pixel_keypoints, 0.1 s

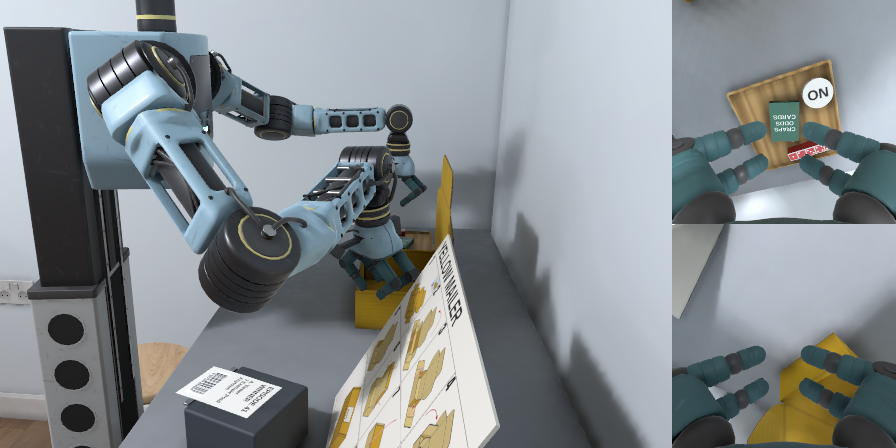R 75 116 977, 13 91 38, -61 -23 76, 29, tips 19 -23 109, 19 22 109, -19 22 109, -19 -23 109. L 152 -43 1486, 0 96 28, -91 -12 40, 29, tips 19 23 109, 19 -23 109, -19 -23 109, -19 23 109. Base. Camera 501, 0 -96 -28

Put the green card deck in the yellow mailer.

R534507498553612498532598498t500500500i500500500m500500500r500500500 L560402502551470501567473504t500500499i500500500m500500500r500500499 B500500500
